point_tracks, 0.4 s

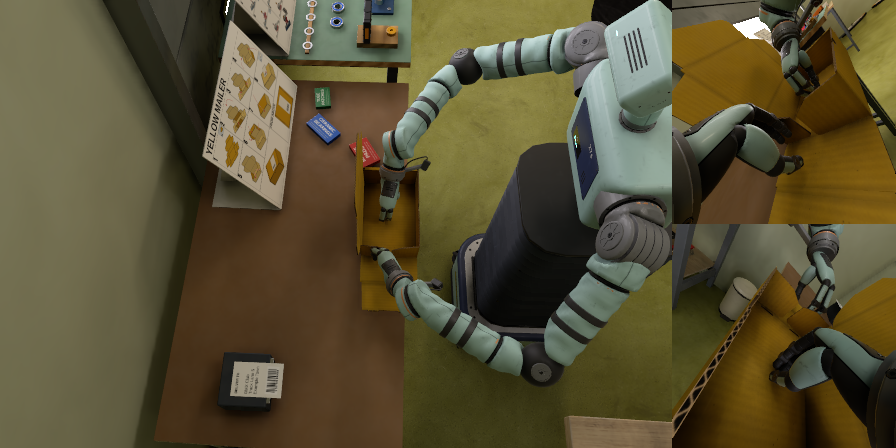R 139 -26 1496, 2 49 87, -32 83 -46, 4, tips 13 31 104, 18 48 105, 4 47 105. L 118 101 1412, -13 14 98, 47 88 -7, 30, tips 13 -18 104, 18 -60 106, 3 -61 105. Base. Camera 2183, -4 -42 -90
0: (390.4, 188.9, 1.391)
1: (388.4, 209.5, 1.501)
2: (386.0, 216.8, 1.490)
3: (0.013, 0.031, 0.104)
4: (0.018, 0.048, 0.105)
5: (0.004, 0.047, 0.105)
10: (392.6, 259.4, 1.294)
11: (386.4, 271.8, 1.411)
12: (377.1, 254.3, 1.414)
13: (0.013, -0.018, 0.104)
14: (0.018, -0.060, 0.106)
15: (0.003, -0.061, 0.105)
base: (0.000, 0.000, 0.000)

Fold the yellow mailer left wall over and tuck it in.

0: (390.5, 190.2, 1.399)
1: (389.1, 209.0, 1.512)
2: (385.6, 219.5, 1.496)
3: (0.014, 0.021, 0.106)
10: (397.9, 268.6, 1.281)
11: (391.7, 281.6, 1.398)
12: (379.2, 259.2, 1.400)
13: (0.013, -0.009, 0.105)
14: (0.018, -0.069, 0.106)
15: (0.003, -0.070, 0.105)
